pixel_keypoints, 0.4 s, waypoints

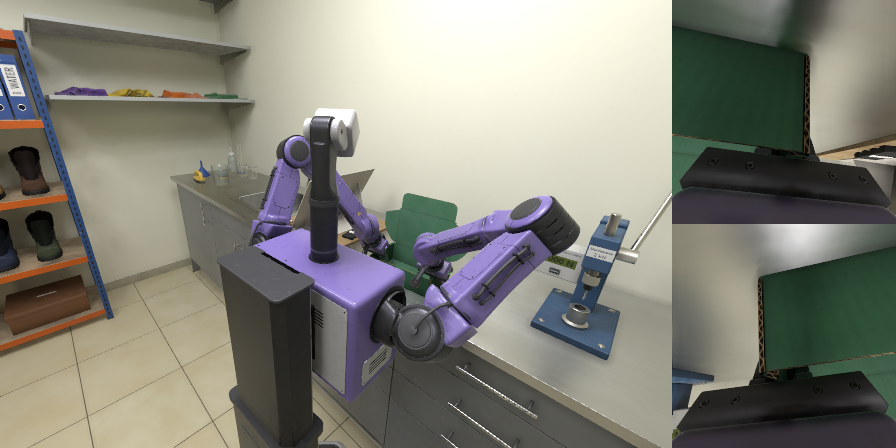R 347 192 1006, 40 58 71, -73 -27 63, 13. L 180 134 1153, 39 60 70, -73 -27 63, 14. Base. Camera 579, 2 -93 -37

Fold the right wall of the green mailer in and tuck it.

R597557503605585506599581499 L536527506544550503548554509 B500500500
